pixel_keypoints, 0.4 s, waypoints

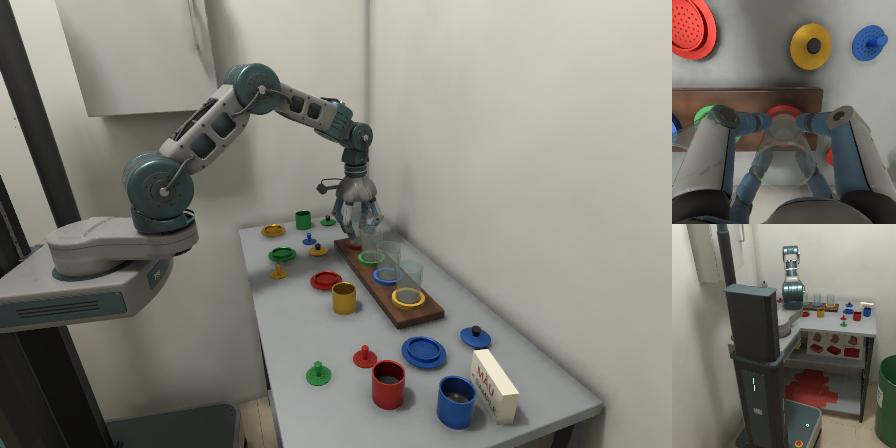R 60 15 1024, 5 92 40, 45 -38 81, 49, tips 0 -33 156, 32 0 157, 0 34 157, -34 0 157. Camera 486, -3 -92 -39

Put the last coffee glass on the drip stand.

R519446500514515496526499503t500498500i502500500m500501500r498500500
